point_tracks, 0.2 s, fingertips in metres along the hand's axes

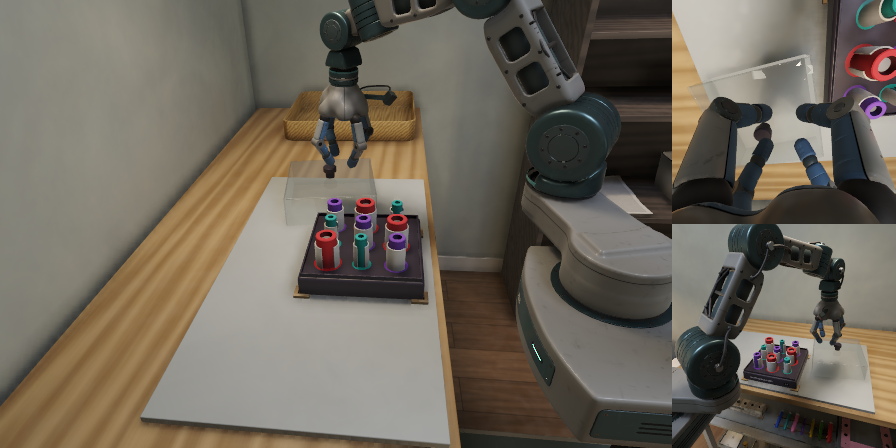R 16 -155 1002, 1 84 55, -85 30 -44, 47, tips 0 -33 158, 33 0 158, 0 33 157, -33 0 158. Base. Camera 552, -4 -85 -52
0: (342.5, 100.7, 0.936)
1: (354.7, 150.4, 1.017)
2: (329.5, 157.2, 0.987)
3 thumb: (0.000, -0.033, 0.158)
4 index: (0.033, 0.000, 0.158)
5 middle: (0.000, 0.033, 0.157)
6 ring: (-0.033, 0.000, 0.158)
base: (0.000, 0.000, 0.000)

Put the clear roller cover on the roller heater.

0: (330.2, 102.3, 0.975)
1: (343.9, 150.1, 1.054)
2: (319.2, 157.0, 1.024)
4 index: (0.034, 0.000, 0.158)
6 ring: (-0.034, 0.000, 0.158)
